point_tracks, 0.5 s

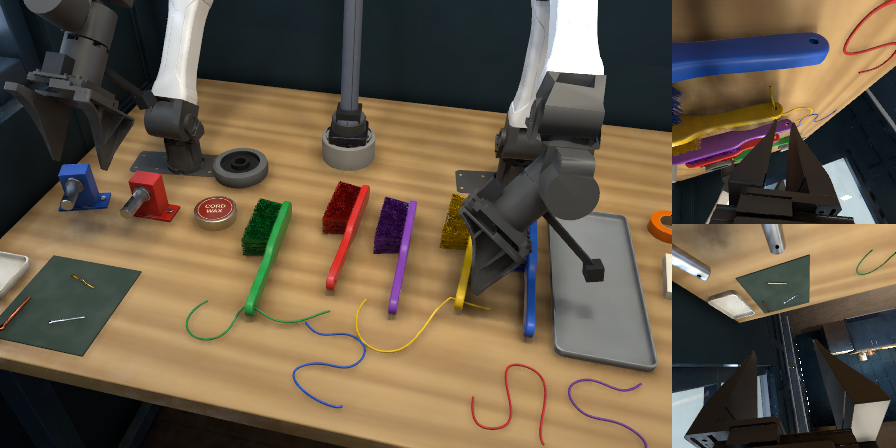R -350 -92 803, -21 97 -7, 95 19 -24, 75. L 193 81 780, -64 67 38, -28 25 -93, 19. Camera 1474, 0 -76 -65
0: (101.6, 72.9, 0.812)
1: (51.9, 150.7, 0.815)
2: (110.3, 161.8, 0.792)
10: (549.2, 223.5, 0.735)
11: (478.5, 288.5, 0.762)
12: (480.0, 278.4, 0.798)

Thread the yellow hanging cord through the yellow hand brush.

0: (101.6, 73.0, 0.812)
1: (51.9, 150.7, 0.815)
2: (110.4, 161.8, 0.792)
10: (549.2, 233.5, 0.742)
11: (478.6, 297.0, 0.770)
12: (480.2, 286.4, 0.806)
